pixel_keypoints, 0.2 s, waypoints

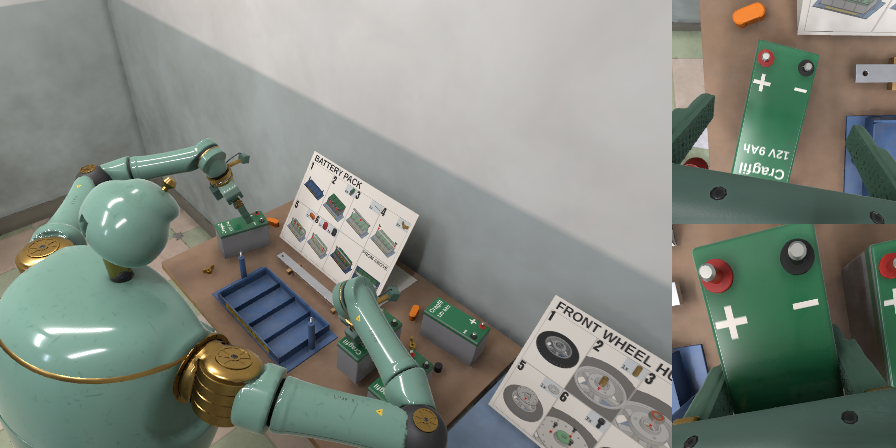R 80 276 1132, 20 61 76, 70 45 -55, 65. L -281 -47 1439, 28 64 72, 48 55 -68, 110. Base. Camera 1800, 2 -78 -62

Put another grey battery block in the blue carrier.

R525636495521658493545686498 L387432500413493500398458500 B500500500
